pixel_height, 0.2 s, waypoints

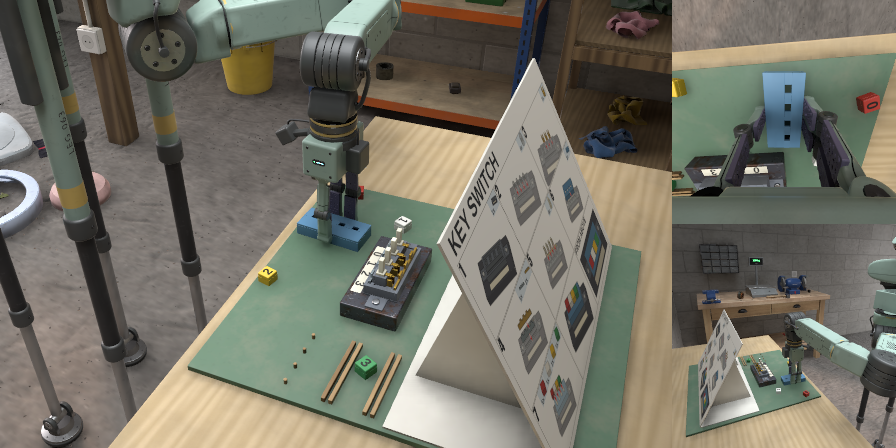R -7 608 842, 0 100 0, 46 0 89, 44. Base. Camera 642, 0 59 81, 100 1 0

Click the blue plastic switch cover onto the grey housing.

R333214044500500500486 B500500500
